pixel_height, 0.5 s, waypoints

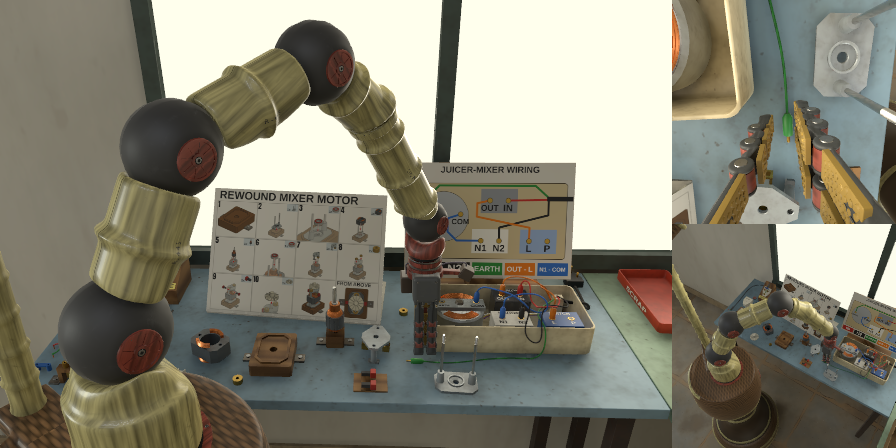R 171 738 953, 4 100 -1, -5 0 -100, 21. Base. Camera 792, -1 44 90, 100 2 0

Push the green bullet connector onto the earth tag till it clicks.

R423351029501500504500 B500500500
